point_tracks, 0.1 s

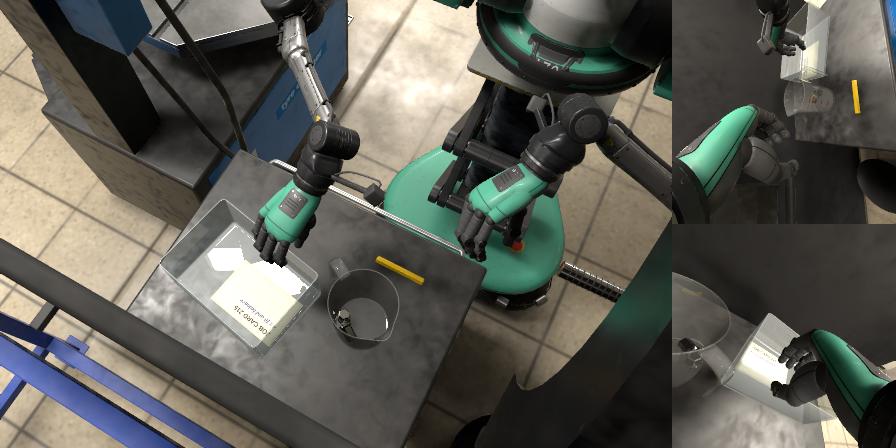R -79 45 1007, -11 51 85, -64 62 -45, 29, tips 15 26 124, 21 70 125, 4 70 125, -13 70 121, -28 73 109. L 233 26 871, 12 79 60, 99 -15 1, 36, tips 15 -21 124, 21 -72 125, 4 -72 126, -12 -72 121, -28 -74 109. Camera 1826, -3 -39 -92
0: (292.4, 212.5, 0.905)
1: (298.7, 240.2, 1.018)
2: (279.7, 258.3, 0.996)
3: (0.015, 0.026, 0.124)
4: (0.021, 0.070, 0.125)
5: (0.004, 0.070, 0.125)
6: (-0.013, 0.070, 0.121)
7: (-0.028, 0.073, 0.109)
10: (494.0, 172.7, 0.799)
11: (508.5, 237.6, 0.871)
12: (471.9, 243.2, 0.871)
13: (0.015, -0.021, 0.124)
14: (0.021, -0.072, 0.125)
15: (0.004, -0.072, 0.126)
16: (-0.012, -0.072, 0.121)
17: (-0.028, -0.074, 0.109)

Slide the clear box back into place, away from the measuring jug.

0: (293.5, 217.1, 0.924)
1: (299.9, 243.5, 1.038)
2: (280.8, 261.7, 1.015)
3: (0.015, 0.024, 0.125)
4: (0.021, 0.069, 0.125)
5: (0.004, 0.070, 0.126)
7: (-0.028, 0.072, 0.109)
10: (494.0, 172.7, 0.799)
11: (508.5, 237.6, 0.871)
12: (471.9, 243.2, 0.870)
13: (0.016, -0.022, 0.124)
14: (0.021, -0.073, 0.126)
